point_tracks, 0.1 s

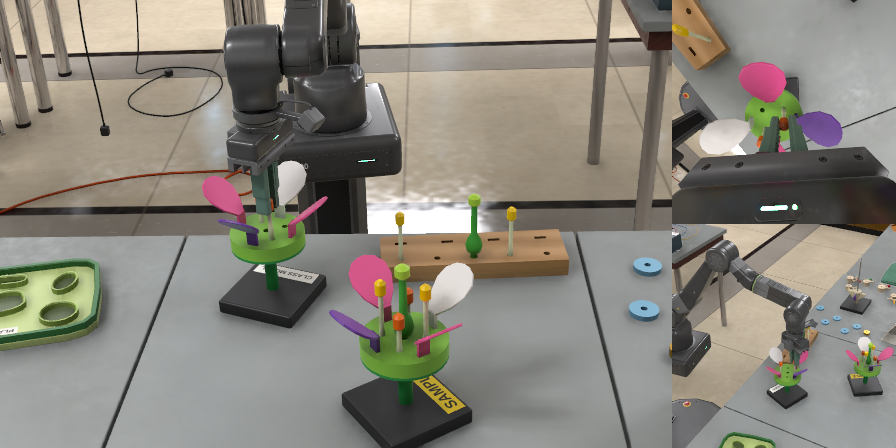R -98 -31 1456, 6 87 49, -42 47 -78, 13. Camera 878, -6 -87 -50
0: (258.7, 124.9, 1.397)
1: (271.9, 196.5, 1.469)
2: (261.0, 206.9, 1.444)

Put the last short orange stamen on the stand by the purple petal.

0: (258.9, 128.2, 1.399)
1: (271.5, 200.1, 1.470)
2: (261.7, 209.4, 1.447)
